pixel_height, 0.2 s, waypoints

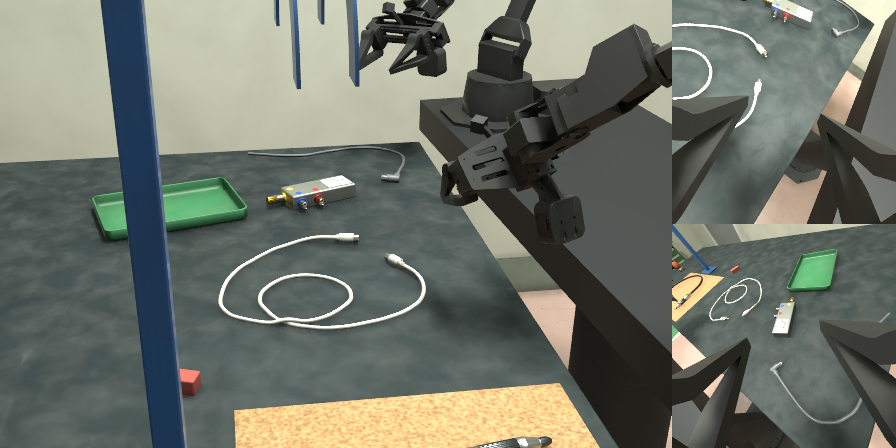R 66 368 1424, -55 48 -68, -75 8 66, 66. L 161 414 999, -38 68 62, 84 -3 54, 66. Camera 541, 0 42 91, 100 1 0

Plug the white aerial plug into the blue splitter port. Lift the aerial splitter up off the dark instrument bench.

R368084151512507494500 L446202105489502496500
